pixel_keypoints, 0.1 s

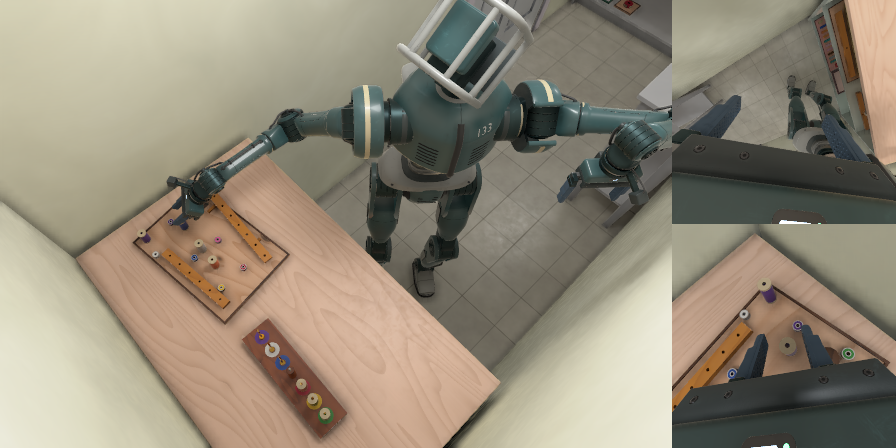R -493 -30 1505, -67 44 59, -18 -88 44, 46. L 575 -65 1108, 1 45 89, -100 4 0, 110. Base. Camera 1421, -1 -45 -89

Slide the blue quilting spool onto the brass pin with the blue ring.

R361458502 L775413500
